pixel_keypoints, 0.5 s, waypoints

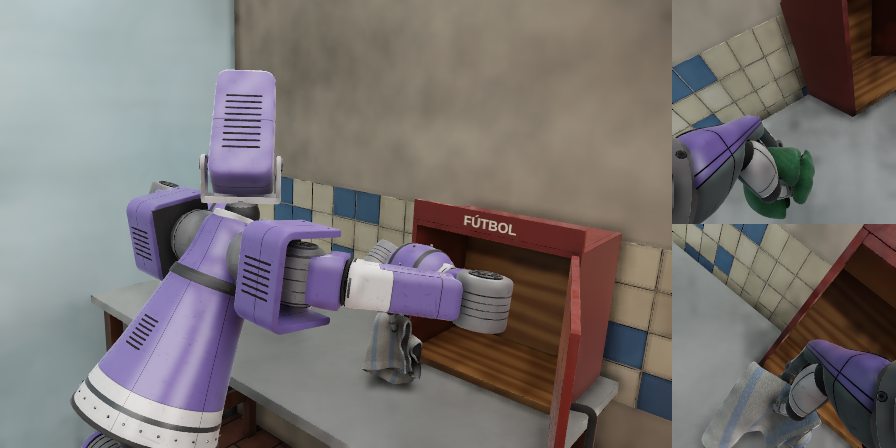R 147 238 1347, 0 96 29, 57 -24 79, 4, tips 15 32 125, 25 51 125, 4 52 126, -10 43 55. L -72 200 1560, 14 98 15, -74 20 -64, 10, tips 10 -24 125, 25 -48 125, 1 -51 126, -10 -43 56. Base. Camera 695, 3 -97 -23

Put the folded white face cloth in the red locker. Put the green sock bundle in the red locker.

R562577501559649503562645499t502525491i496490495m501489494r500500500 L467543501470608503476605499t507471491i496510496m503512493r500500500 B513466527
